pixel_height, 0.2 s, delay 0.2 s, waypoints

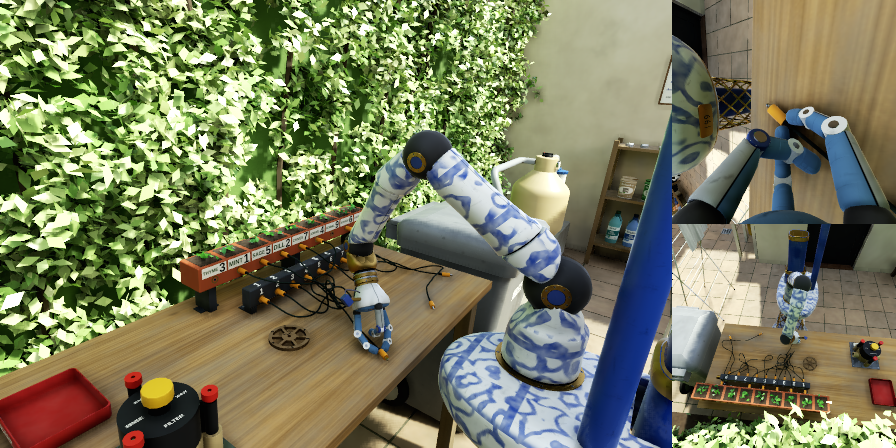R 130 587 840, 22 79 -57, -28 62 73, 21, tips 0 29 102, 12 5 145, -12 5 145. Base. Camera 602, 1 32 95, 100 -4 0

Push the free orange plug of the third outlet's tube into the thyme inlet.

R379347013500500500490t500499499i478493487m520494487 B500500500
